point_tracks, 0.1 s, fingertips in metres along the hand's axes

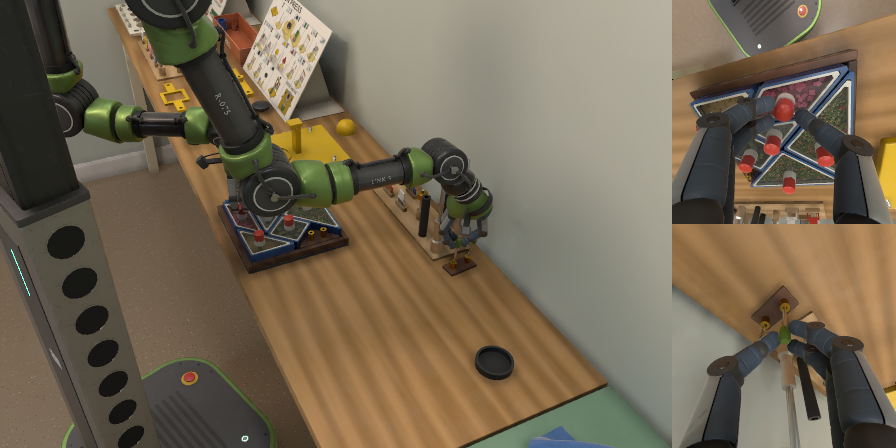R 266 34 1392, -3 64 77, -99 -13 7, 6, tips 0 -12 146, 12 13 148, -12 10 147. L -219 -49 1492, 3 84 54, -8 -54 84, 20, tips 0 20 144, 12 -18 147, -12 -18 146. Base. Camera 1774, 0 -78 -62
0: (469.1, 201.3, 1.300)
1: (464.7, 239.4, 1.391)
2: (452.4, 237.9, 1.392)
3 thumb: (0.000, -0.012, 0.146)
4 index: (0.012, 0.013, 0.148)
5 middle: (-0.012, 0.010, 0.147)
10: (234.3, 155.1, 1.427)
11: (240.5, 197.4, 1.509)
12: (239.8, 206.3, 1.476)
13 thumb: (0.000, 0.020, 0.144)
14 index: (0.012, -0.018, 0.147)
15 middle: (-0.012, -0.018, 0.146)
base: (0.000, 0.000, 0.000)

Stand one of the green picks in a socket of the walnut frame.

0: (468.9, 201.4, 1.300)
1: (463.1, 239.3, 1.391)
2: (453.7, 238.1, 1.392)
3 thumb: (0.000, -0.012, 0.145)
4 index: (0.012, 0.012, 0.146)
5 middle: (-0.012, 0.004, 0.146)
10: (224.8, 145.6, 1.408)
11: (231.4, 186.9, 1.497)
12: (230.1, 198.9, 1.452)
13 thumb: (0.000, 0.026, 0.145)
14 index: (0.012, -0.024, 0.146)
15 middle: (-0.012, -0.024, 0.146)
